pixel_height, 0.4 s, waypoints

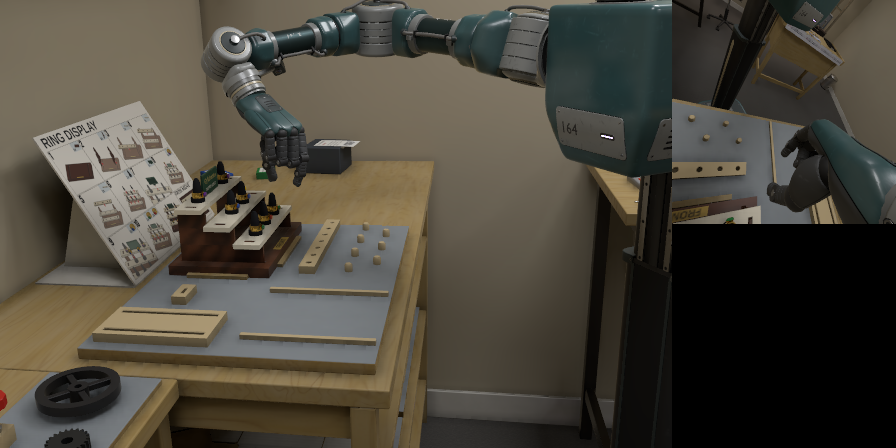R -96 287 1172, 0 100 0, 77 0 -64, 25, tips 15 19 125, 15 74 126, 6 44 74, -10 40 66, -22 39 60. Base. Camera 478, -1 30 95, 100 4 0

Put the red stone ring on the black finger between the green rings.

done
